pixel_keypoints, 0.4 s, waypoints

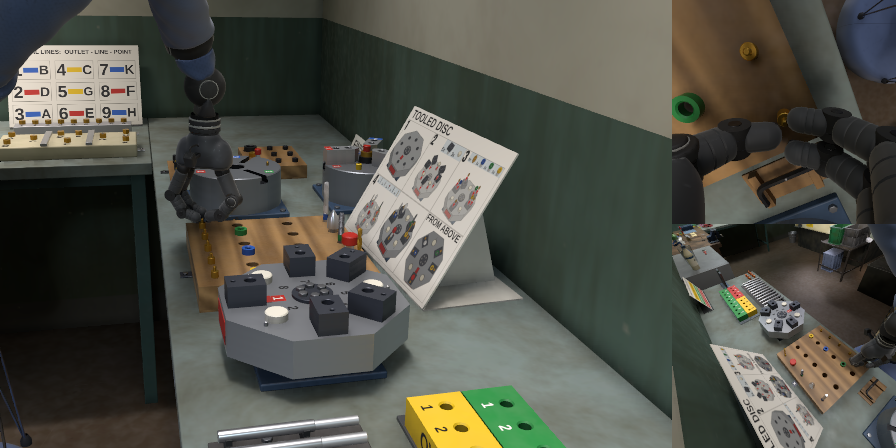R -260 -9 1501, -6 94 34, -96 -15 23, 3, tips 0 -13 158, 15 12 160, -15 12 160. Camera 1356, 3 -94 -33

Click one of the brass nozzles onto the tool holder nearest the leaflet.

R369407500373495501364493500t500502500i500498500m500498500
